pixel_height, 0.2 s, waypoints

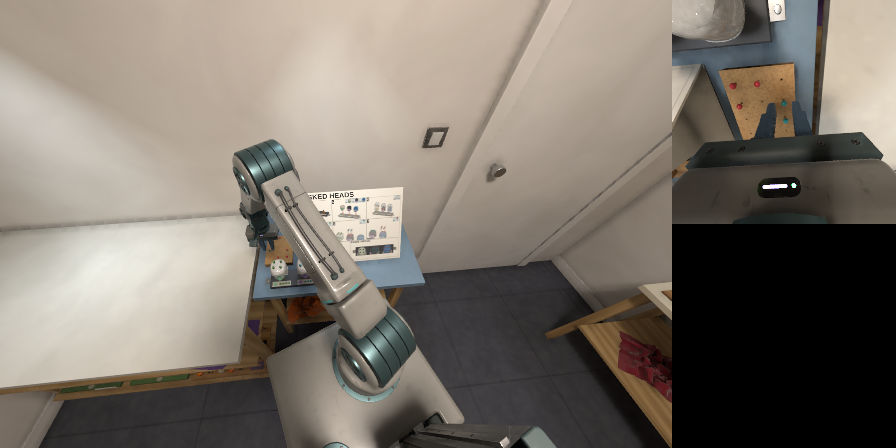R -276 753 531, 0 100 0, -100 0 -10, 22. Camera 816, 0 75 66, 100 0 0

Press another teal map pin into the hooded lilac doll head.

R268248051
